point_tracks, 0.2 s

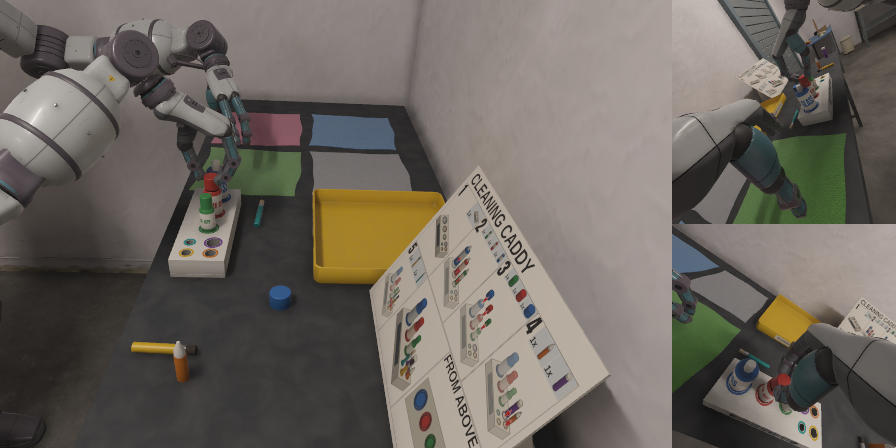R -250 -103 1019, -5 84 54, 100 3 4, 20, tips 22 38 153, 30 79 154, 5 77 154. L -265 -221 1271, 9 94 34, -52 -25 82, 119, tips 21 14 152, 30 -130 154, 6 -130 154. Base. Camera 611, 6 -84 -54
0: (203.6, 113.7, 0.954)
1: (199.1, 170.9, 1.018)
2: (219.2, 171.6, 1.020)
3: (0.022, 0.038, 0.153)
4: (0.030, 0.079, 0.154)
5: (0.005, 0.077, 0.154)
10: (220.3, 84.4, 1.230)
11: (219.0, 131.3, 1.328)
12: (238.6, 137.2, 1.214)
13: (0.021, 0.014, 0.152)
14: (0.030, -0.130, 0.154)
15: (0.006, -0.130, 0.154)
base: (0.000, 0.000, 0.000)

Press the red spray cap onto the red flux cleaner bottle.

0: (203.7, 115.7, 0.956)
1: (203.1, 172.8, 1.020)
2: (215.6, 173.2, 1.021)
3: (0.024, 0.058, 0.146)
4: (0.030, 0.066, 0.150)
5: (0.006, 0.069, 0.151)
10: (220.2, 84.5, 1.230)
11: (219.0, 131.4, 1.328)
12: (238.5, 137.3, 1.214)
